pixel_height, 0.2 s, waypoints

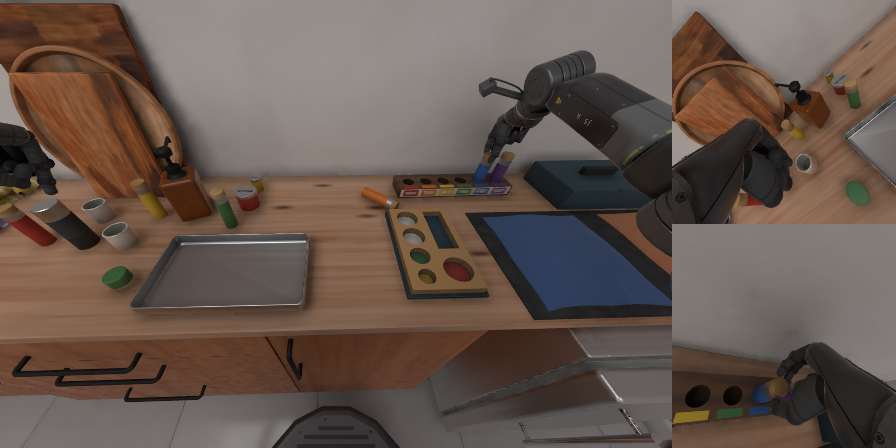R 423 294 567, 0 100 0, 41 0 91, 33, tips 14 22 125, 23 70 126, 7 69 125, -10 43 57, -22 41 51. L -478 219 303, 0 100 -1, -9 -1 -100, 0, tips 21 -44 80, 17 -48 125, 6 -44 75, -10 -40 66, -22 -39 60. Base. Head 0 37. Camera 412, 0 70 71, 100 0 0

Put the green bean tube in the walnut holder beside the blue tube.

R490152119500499500509t501496500i500505500m500505500r500498508l500498505 L045188192t500500500i500500500m500500500r500500500l500501500 B500500500 E501500
